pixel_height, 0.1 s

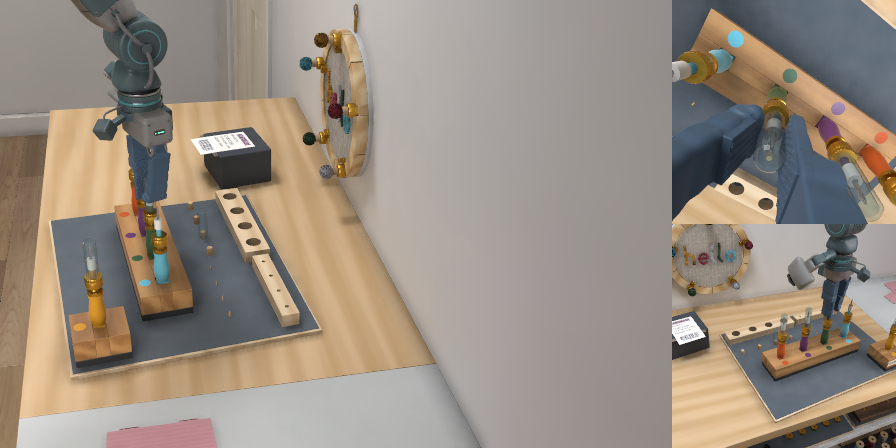R -274 650 1193, 0 100 0, -60 0 80, 16. Base. Camera 822, 2 51 86, 100 -4 0

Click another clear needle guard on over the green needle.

R146194164500500500484 B500500500
